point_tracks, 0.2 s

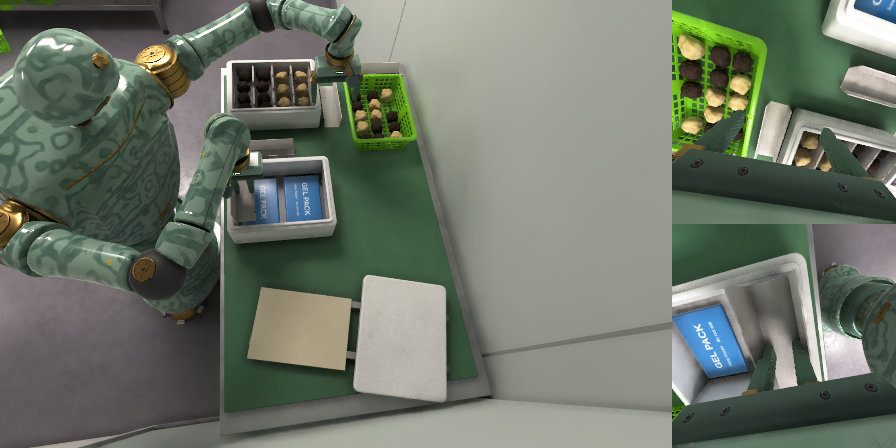R -230 -90 897, -7 40 91, -99 9 -12, 23. L -4 -354 996, -9 41 91, -98 11 -15, 103. Base. Camera 921, 9 -41 -91
0: (234.3, 160.0, 0.787)
1: (251.8, 186.4, 0.899)
2: (234.2, 187.7, 0.894)
10: (337.6, 59.9, 0.887)
11: (311.5, 96.9, 0.987)
12: (355.0, 94.3, 1.005)
base: (0.000, 0.000, 0.000)

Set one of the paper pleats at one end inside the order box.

0: (236.8, 168.3, 0.817)
1: (253.7, 192.9, 0.929)
2: (235.5, 194.2, 0.923)
10: (337.6, 60.0, 0.887)
11: (311.5, 97.0, 0.987)
12: (355.0, 94.3, 1.005)
